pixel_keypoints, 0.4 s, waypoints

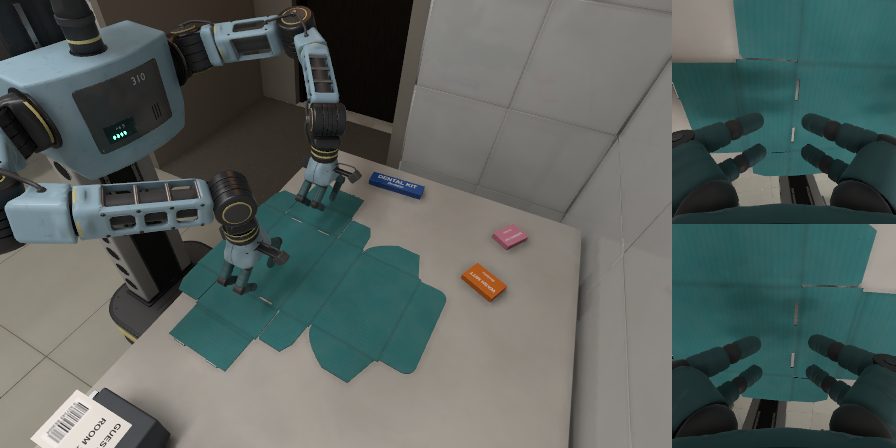R -162 101 760, 1 64 77, -48 68 -56, 42, tips 19 -28 113, 19 30 115, -19 31 116, -19 -31 116. L -39 -46 908, -10 76 64, -47 53 -70, 32, tips 19 23 110, 19 -26 111, -19 -26 111, -19 25 111. Base. Camera 684, 4 -69 -72

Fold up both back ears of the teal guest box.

R406556450430582459417612478t500508496i500493494m500492493r500507493 L506406513494479501500470494t500493496i500512494m500512494r500488494 B500500500
